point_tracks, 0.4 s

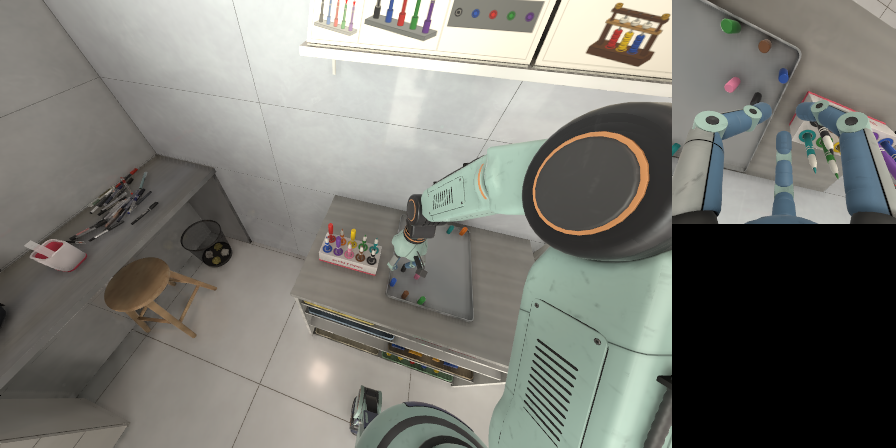R 203 119 703, -1 60 80, -91 -33 24, 30, tips 0 -23 146, 20 11 146, -20 12 147. Base. Camera 787, 0 -61 -79
0: (410.2, 240.4, 0.607)
1: (407.5, 263.9, 0.697)
2: (391.8, 258.0, 0.709)
3: (0.000, -0.023, 0.146)
4: (0.020, 0.011, 0.146)
5: (-0.020, 0.012, 0.147)
base: (0.000, 0.000, 0.000)

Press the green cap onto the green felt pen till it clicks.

0: (435.5, 268.4, 0.607)
1: (429.7, 289.8, 0.694)
2: (414.1, 281.1, 0.711)
4: (0.020, 0.012, 0.147)
5: (-0.021, 0.012, 0.147)
